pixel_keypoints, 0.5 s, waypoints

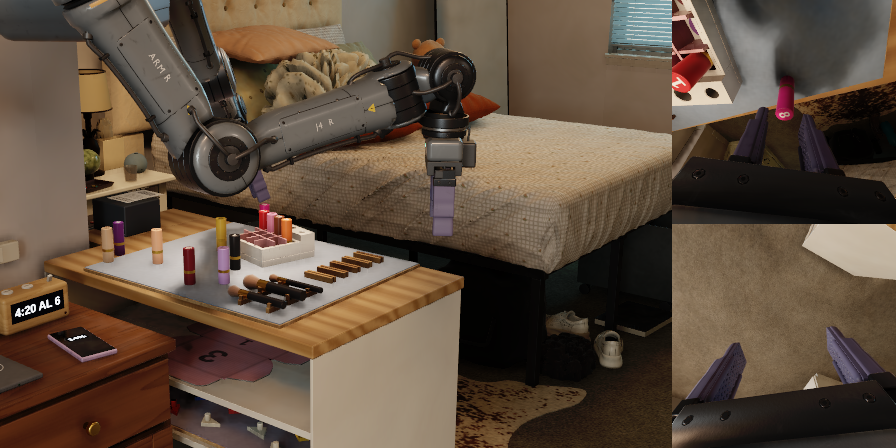R 153 -9 1476, 0 96 27, 5 -27 96, 94. L -174 -70 2321, 31 88 37, -36 -25 90, 37. Base. Camera 1460, 0 -96 -27

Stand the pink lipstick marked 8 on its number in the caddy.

R606368500 L406407504422474500426479509 B500500500
